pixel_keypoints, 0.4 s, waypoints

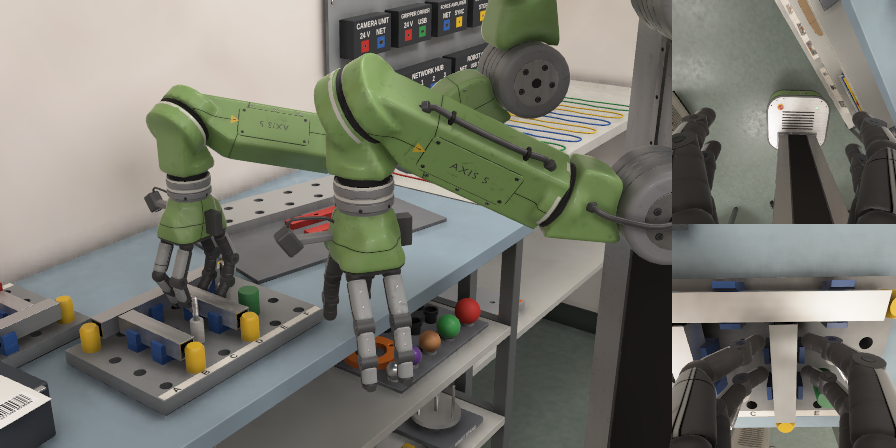R -194 99 1219, 2 93 38, 62 -31 72, 34, tips 19 -25 146, 18 25 146, -18 25 147, -18 -25 146. L 30 120 905, 2 93 38, -26 -36 90, 126, tips 18 74 147, 18 -74 147, -18 -74 147, -18 74 147. Base. Camera 606, -2 -93 -38

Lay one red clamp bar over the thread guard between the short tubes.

R357441496347571495379551497t500500500i500500500m500500499r500500500 L527512500 B500500500
